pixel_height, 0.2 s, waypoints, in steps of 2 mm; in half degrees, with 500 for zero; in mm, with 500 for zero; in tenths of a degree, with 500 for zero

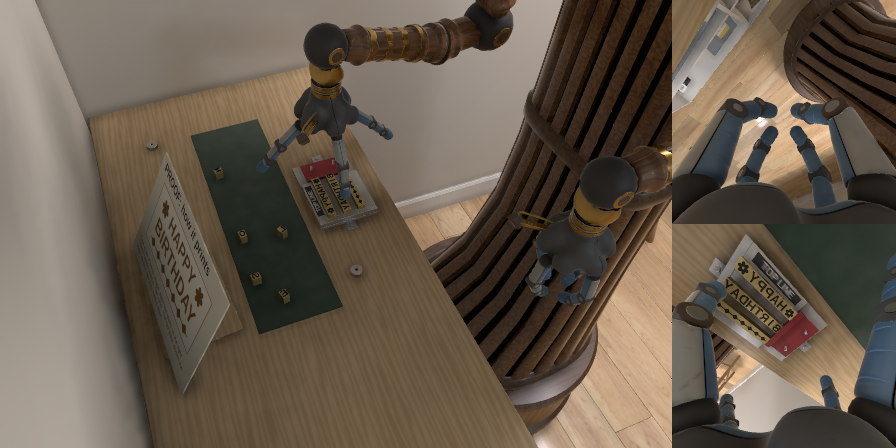R -16 946 951, 0 100 0, -36 0 93, 195, tips 0 -109 179, 146 0 158, 0 109 179, -145 0 158. L 421 970 636, 0 100 0, -42 0 91, 34, tips 0 27 179, 27 0 179, 0 -27 178, -27 0 179. Base. Camera 1844, 0 78 63, 100 0 0

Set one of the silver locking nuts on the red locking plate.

R330168449500500499461t500518500i500500500m500474500r500500500 L554283437500499500501t500500500i501500500m500499500r500500499 B500500500
